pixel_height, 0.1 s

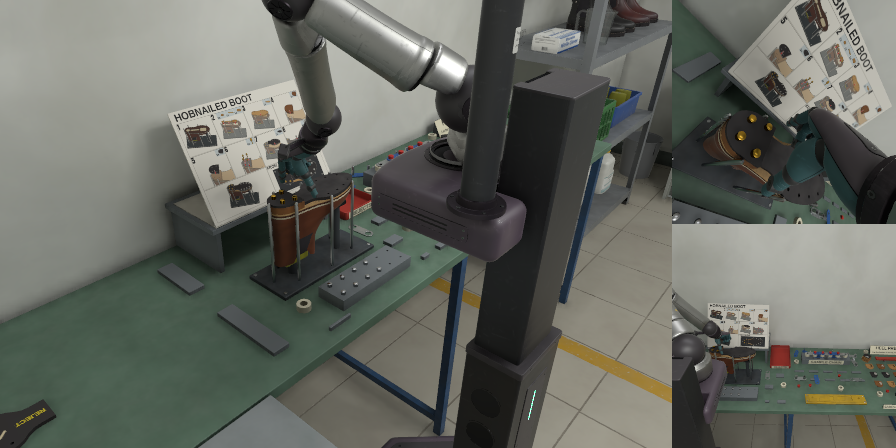R -95 597 1239, 12 98 14, -73 -1 69, 71, tips 15 -11 123, 15 105 124, 6 44 79, -10 41 75, -21 36 73. Base. Camera 846, 0 49 87, 100 0 0

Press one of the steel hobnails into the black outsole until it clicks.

R297185249500500500501t500499500i500501500m500499496r500499495l500502488
